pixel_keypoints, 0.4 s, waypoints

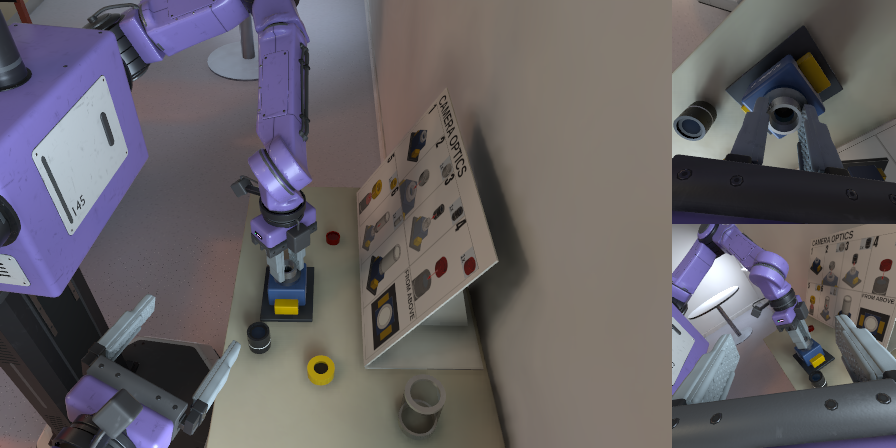R -159 116 554, 36 -60 72, 88 46 -7, 94. L -83 72 881, -2 71 70, 74 -46 49, 31. Camera 749, 3 -71 -70

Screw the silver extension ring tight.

R276808500 L447483502465545507436576496
